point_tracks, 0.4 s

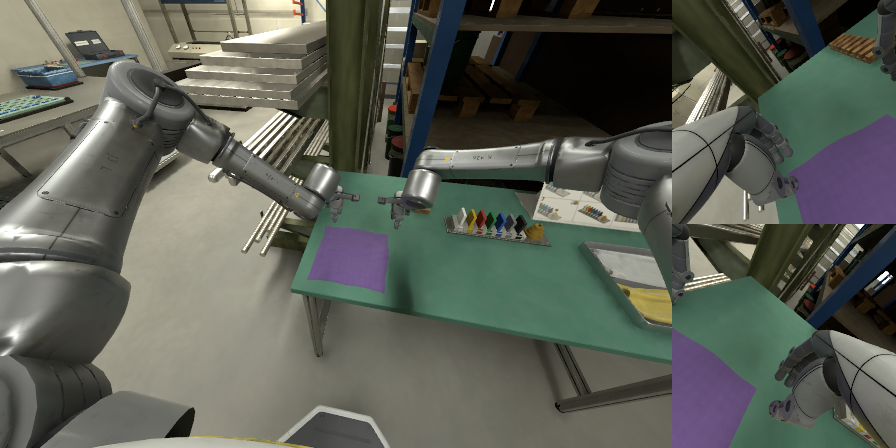R 203 -12 756, 1 71 71, 16 -70 70, 27, tips 15 29 135, 26 72 135, 7 72 135, -11 43 71. L 0 -33 779, 0 71 70, -16 69 -70, 26, tips 15 -30 134, 25 -72 135, 7 -72 135, -11 -43 71. Base. Head 10 44. Camera 638, 0 -71 -70
0: (402.6, 190.7, 0.671)
1: (395.4, 224.4, 0.739)
2: (395.0, 214.8, 0.772)
3: (0.015, 0.029, 0.135)
4: (0.026, 0.072, 0.135)
5: (0.007, 0.072, 0.135)
6: (-0.011, 0.043, 0.071)
10: (335.0, 184.8, 0.694)
11: (334.0, 218.0, 0.763)
12: (336.1, 209.2, 0.795)
13: (0.015, -0.030, 0.134)
14: (0.025, -0.072, 0.135)
15: (0.007, -0.072, 0.135)
16: (-0.011, -0.043, 0.071)
base: (0.000, 0.000, 0.000)
head: (0.176, 0.768)

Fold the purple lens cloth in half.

0: (402.9, 190.8, 0.670)
1: (395.6, 224.5, 0.738)
2: (395.1, 214.8, 0.771)
3: (0.015, 0.028, 0.134)
4: (0.025, 0.072, 0.135)
5: (0.007, 0.073, 0.135)
6: (-0.011, 0.044, 0.072)
10: (335.2, 184.9, 0.694)
11: (334.2, 218.0, 0.762)
12: (336.3, 209.2, 0.794)
13: (0.015, -0.029, 0.134)
14: (0.026, -0.072, 0.135)
base: (0.000, 0.046, 0.003)
head: (0.176, 0.771)
